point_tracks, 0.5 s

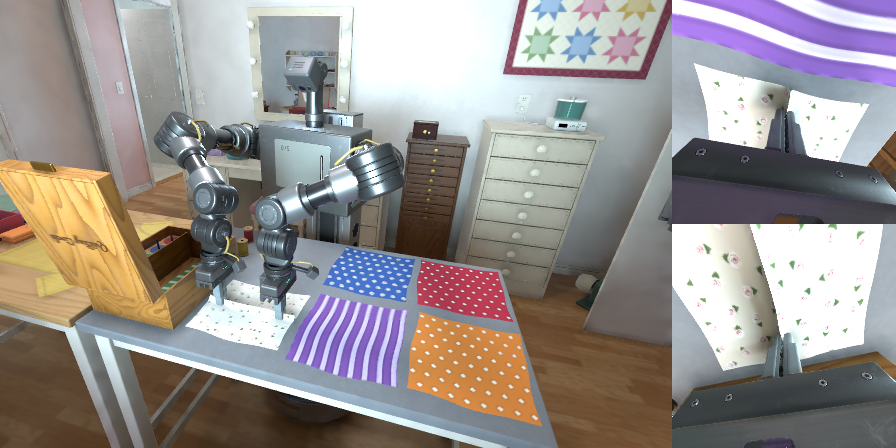R -311 204 902, -3 91 42, -29 39 -87, 2. L -144 231 859, -4 91 42, -29 39 -87, 2. Base. Camera 590, 3 -91 -42
0: (215.0, 260.2, 0.852)
1: (222.6, 295.9, 0.912)
2: (217.8, 300.6, 0.893)
10: (277.6, 273.2, 0.808)
11: (277.5, 315.1, 0.849)
12: (281.2, 309.8, 0.868)
base: (0.000, 0.000, 0.000)

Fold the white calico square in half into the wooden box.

0: (212.3, 241.5, 0.828)
1: (220.1, 279.5, 0.888)
2: (215.6, 283.7, 0.870)
10: (276.6, 253.8, 0.785)
11: (276.6, 297.5, 0.827)
12: (280.1, 292.9, 0.844)
